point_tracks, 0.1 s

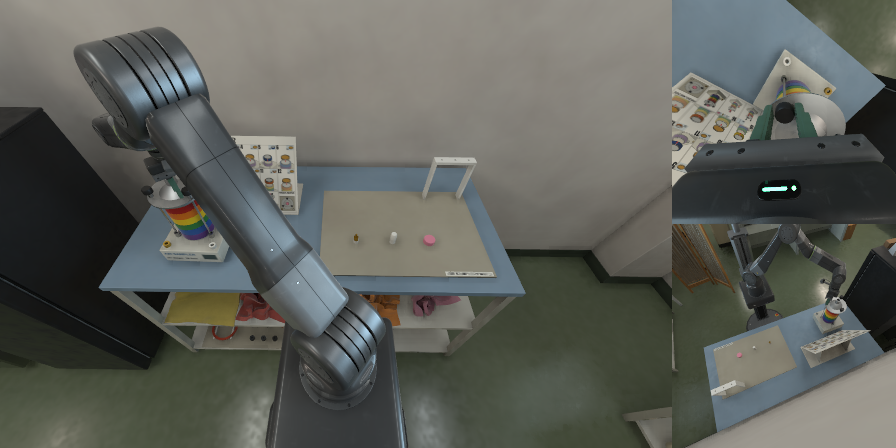R -431 -97 783, -1 65 76, -81 44 -39, 31. Base. Head 1 49. Camera 1571, 0 -65 -76
0: (166.7, 154.6, 0.692)
1: (194.8, 186.2, 0.793)
2: (177.0, 193.1, 0.773)
base: (0.000, 0.000, 0.000)
head: (0.018, 0.859)

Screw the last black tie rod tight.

0: (166.8, 154.5, 0.693)
1: (193.5, 188.7, 0.786)
2: (178.6, 190.4, 0.781)
head: (0.016, 0.859)
